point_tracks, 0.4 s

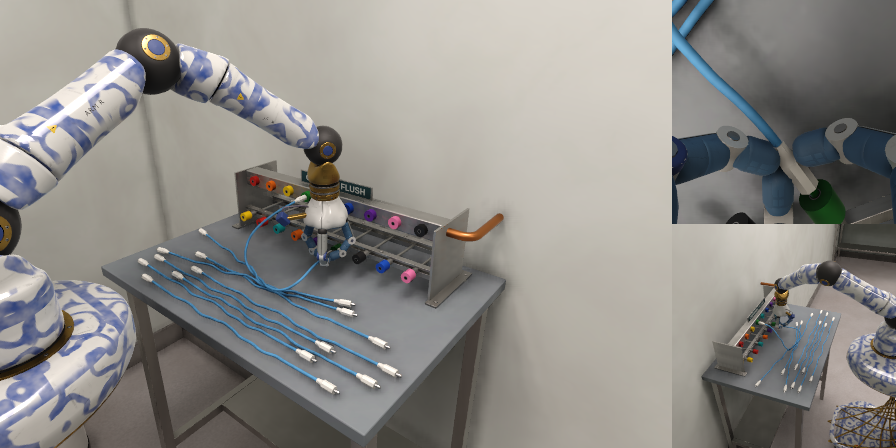R -18 78 977, 3 90 43, 16 -43 89, 9, tips 0 -11 131, 15 6 133, -10 2 130. Base. Camera 511, 0 -91 -41
0: (324.5, 208.0, 0.925)
1: (325.4, 262.9, 0.965)
2: (327.8, 256.1, 0.990)
3: (0.000, -0.011, 0.131)
4: (0.015, 0.006, 0.133)
5: (-0.010, 0.002, 0.130)
base: (0.000, 0.000, 0.000)

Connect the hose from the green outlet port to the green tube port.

0: (325.0, 206.7, 0.929)
1: (326.3, 260.4, 0.972)
2: (327.9, 255.7, 0.990)
3: (0.000, -0.002, 0.125)
4: (-0.005, -0.003, 0.119)
5: (0.005, -0.003, 0.120)
